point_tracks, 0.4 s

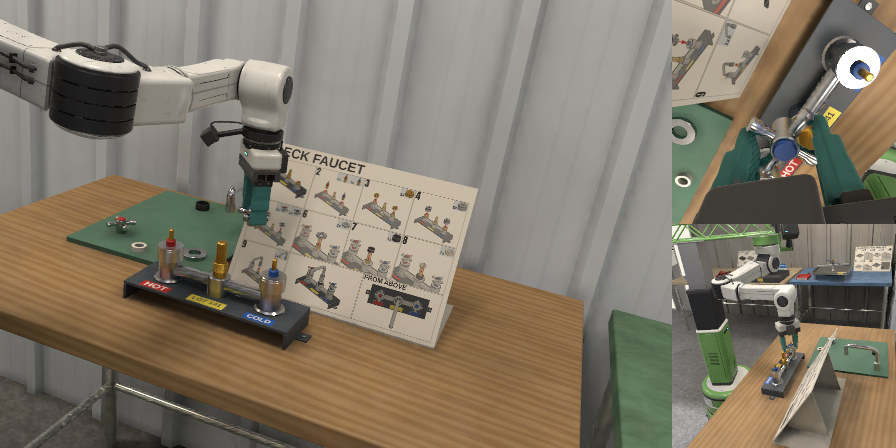R -144 -20 1184, -15 92 36, 36 39 -85, 44. Base. Camera 606, 14 -92 -35
0: (260.3, 145.8, 1.141)
1: (248.7, 204.8, 1.211)
2: (257.8, 218.4, 1.157)
base: (0.000, 0.000, 0.000)

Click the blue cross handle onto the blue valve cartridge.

0: (283.4, 167.3, 1.088)
1: (270.2, 229.4, 1.152)
2: (281.2, 242.0, 1.108)
